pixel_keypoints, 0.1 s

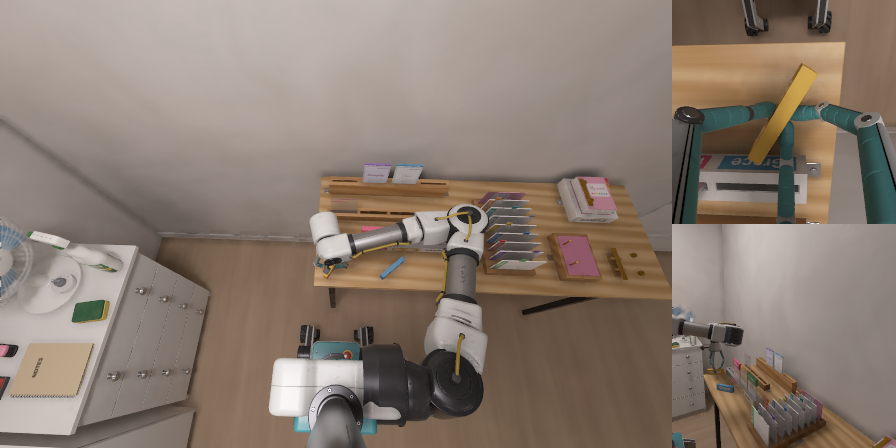R -13 145 1058, 6 46 89, -83 -47 30, 12, tips 0 -16 199, 8 8 198, -7 8 197. Base. Camera 1062, 0 -43 -91

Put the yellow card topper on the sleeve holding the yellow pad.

R501529463505551468501547465t500511496i493492497m506493498 B500500500
